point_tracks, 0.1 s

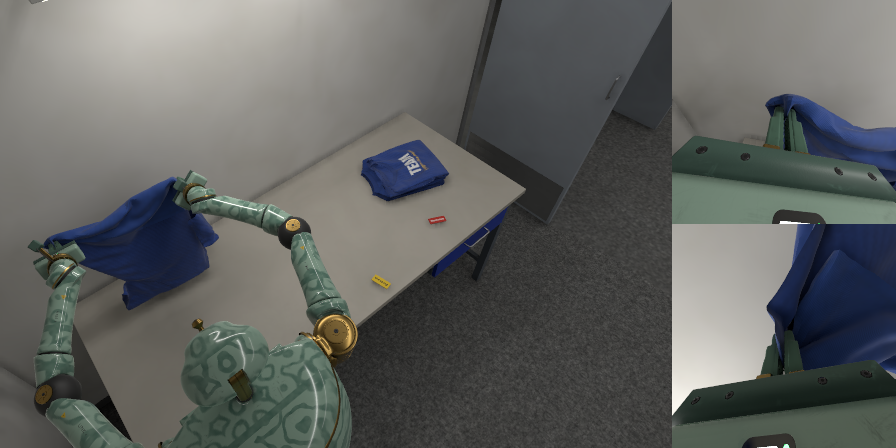R -506 -136 1434, -59 -34 73, -50 86 0, 4. L -811 66 1278, -60 -34 72, 77 -51 39, 4. Base. Camera 2342, -3 -63 -77
0: (191.8, 191.6, 1.346)
1: (180.5, 177.6, 1.434)
2: (176.7, 184.1, 1.434)
10: (60.2, 262.8, 1.191)
11: (58.3, 243.7, 1.283)
12: (49.7, 248.1, 1.273)
base: (0.000, 0.000, 0.000)

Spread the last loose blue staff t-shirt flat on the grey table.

0: (191.9, 192.3, 1.351)
1: (180.2, 178.1, 1.437)
2: (176.8, 184.0, 1.437)
10: (60.8, 263.2, 1.196)
11: (57.9, 244.2, 1.287)
12: (50.9, 247.9, 1.279)
